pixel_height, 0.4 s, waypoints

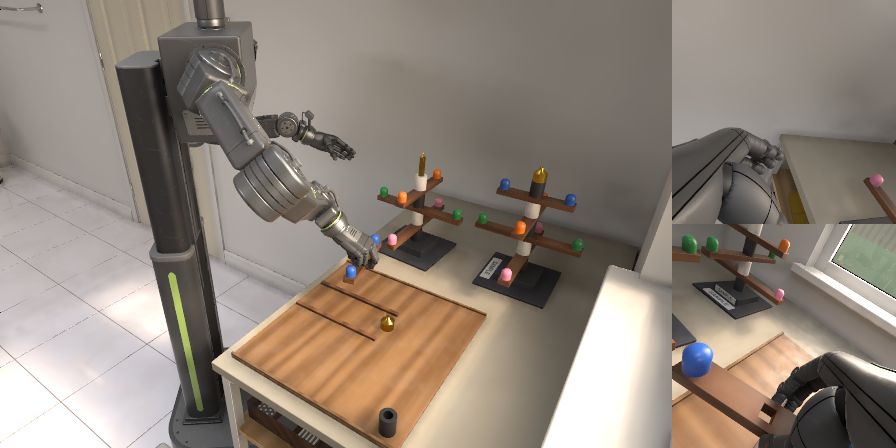R 59 624 931, 10 97 23, 91 0 -41, 23, tips 13 20 104, 20 55 105, 5 55 105, -8 34 50, -18 34 45. L 22 542 1415, 65 51 -57, -58 -15 -80, 81, tips 13 10 103, 18 -89 104, 3 -90 105, -11 -90 102, -24 -88 86. Base. Camera 742, 0 49 87, 100 1 0

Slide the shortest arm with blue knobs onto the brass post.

R377222194501460500485t502520495i499491497m500490496r500500498l500501499 L343154200
